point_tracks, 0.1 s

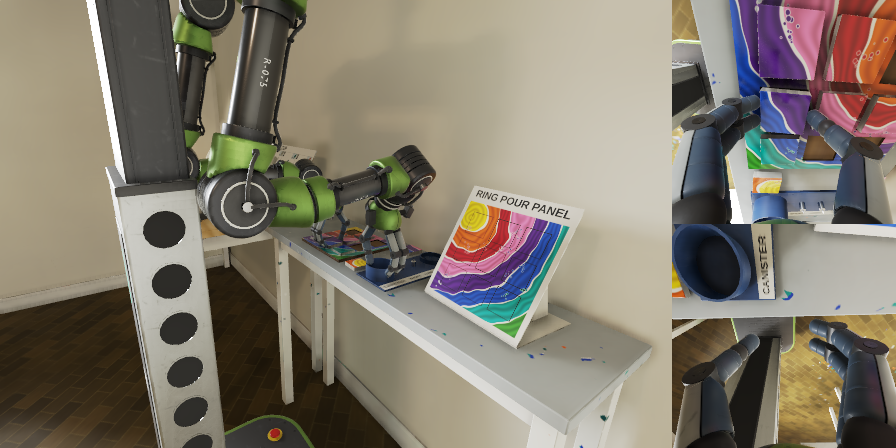R 103 91 824, 0 95 30, 60 24 -76, 55, tips 0 -37 145, 12 36 147, -12 36 147. L -13 50 1152, 5 94 33, 84 -21 50, 51, tips 0 34 145, 12 -34 146, -12 -34 146. Base. Camera 420, 0 -95 -30
0: (382.2, 212.2, 0.788)
1: (369.0, 257.3, 0.853)
2: (391.8, 268.0, 0.796)
3: (0.000, -0.037, 0.145)
4: (0.012, 0.036, 0.147)
5: (-0.012, 0.036, 0.147)
10: (328.9, 202.5, 1.112)
11: (340.0, 235.9, 1.169)
12: (321.3, 241.1, 1.134)
13: (0.000, 0.034, 0.145)
14: (0.012, -0.034, 0.146)
15: (-0.012, -0.034, 0.146)
base: (0.000, 0.000, 0.000)

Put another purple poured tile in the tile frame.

0: (382.3, 212.2, 0.788)
1: (368.9, 257.3, 0.853)
2: (391.9, 268.0, 0.795)
3: (0.000, -0.036, 0.145)
10: (328.8, 202.6, 1.112)
11: (340.3, 235.9, 1.170)
12: (321.0, 241.3, 1.133)
14: (0.012, -0.036, 0.146)
15: (-0.012, -0.036, 0.146)
